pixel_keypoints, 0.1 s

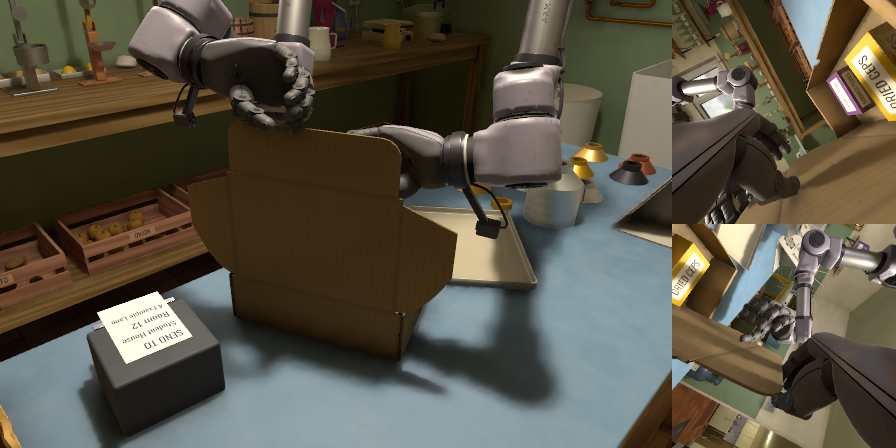R -63 -112 567, 30 61 -73, 95 -15 27, 9, tips 15 35 124, 21 58 124, 5 60 125, -12 60 122, -31 61 110. L 0 -38 637, -93 33 -15, 28 38 -88, 32, tips 15 -23 124, 23 -71 125, 5 -70 125, -13 -71 122, -33 -72 110. Base. Camera 471, 0 -89 -46

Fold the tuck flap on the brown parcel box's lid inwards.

R426280520432347522462344524t500500500i500502500m500500500r500500500 L587407501506464498493441504t500501500i500500500m500499500r500500500l500500500 B500500500
